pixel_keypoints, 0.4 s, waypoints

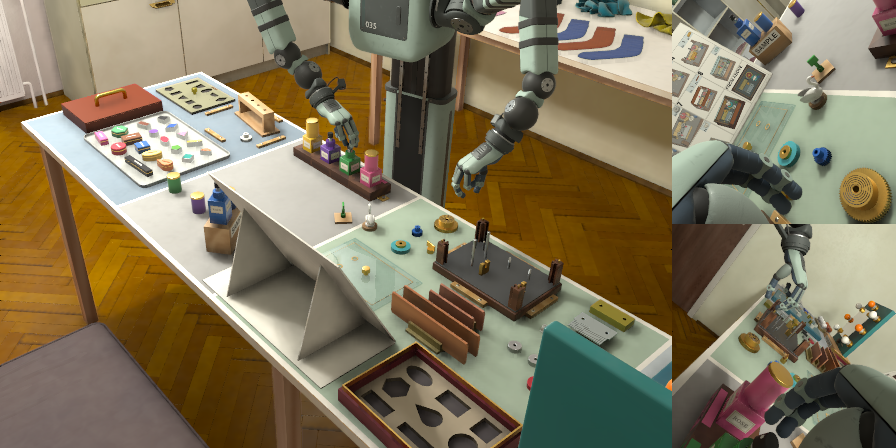R 33 -204 1813, 27 88 39, 46 24 -85, 24, tips 13 21 105, 20 57 106, 6 58 105, -8 34 56. L 297 -76 1608, 0 83 56, 94 -19 27, 25, tips 13 -20 104, 20 -59 106, 5 -58 105, -8 -34 55. Base. Camera 942, 0 -83 -56

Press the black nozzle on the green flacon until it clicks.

R499311500509377497515379503t500507500i500492500m500495500r500500499 L637377500639446499623451501t500500500i501500500r500500500 B500500500
